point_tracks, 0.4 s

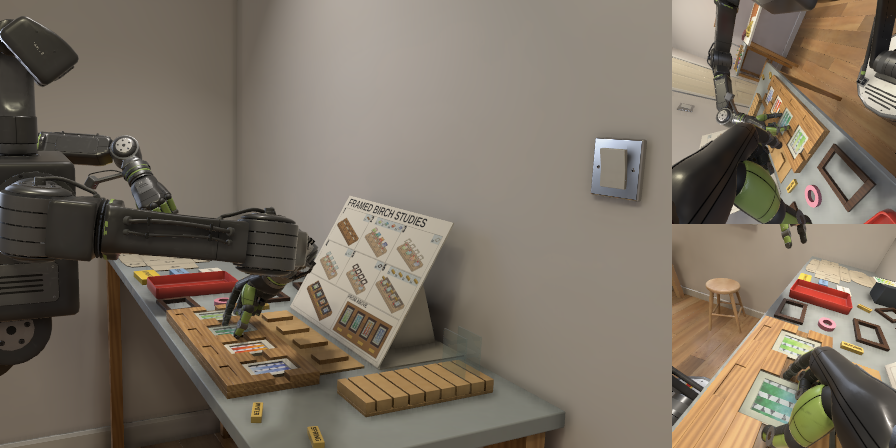R -211 207 1381, -40 91 -5, -44 -14 89, 42, tips 15 7 125, 15 86 126, 6 44 68, -10 41 61, -22 40 55. L -396 27 1562, 38 87 31, -35 -17 92, 64, tips 15 7 124, 15 -100 125, 6 -44 75, -10 -40 66, -22 -39 59. Base. Camera 461, 3 -99 -16
0: (255.3, 270.9, 1.387)
1: (236.0, 329.4, 1.353)
2: (226.8, 321.0, 1.408)
3: (0.015, 0.007, 0.125)
4: (0.015, 0.086, 0.126)
5: (0.006, 0.044, 0.068)
6: (-0.010, 0.041, 0.061)
7: (-0.022, 0.040, 0.055)
10: (138.1, 188.3, 1.525)
11: (160.5, 231.4, 1.600)
12: (164.9, 238.2, 1.523)
13: (0.015, 0.007, 0.124)
14: (0.015, -0.100, 0.125)
15: (0.006, -0.044, 0.075)
16: (-0.010, -0.040, 0.066)
17: (-0.022, -0.039, 0.059)
base: (0.000, 0.000, 0.000)

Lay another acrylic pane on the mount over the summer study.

0: (255.7, 267.6, 1.386)
1: (236.7, 326.4, 1.350)
2: (226.9, 317.5, 1.409)
3: (0.015, 0.006, 0.125)
4: (0.015, 0.090, 0.126)
10: (138.1, 188.3, 1.525)
11: (160.6, 231.4, 1.600)
12: (164.9, 238.1, 1.524)
16: (-0.010, -0.040, 0.067)
17: (-0.021, -0.039, 0.059)
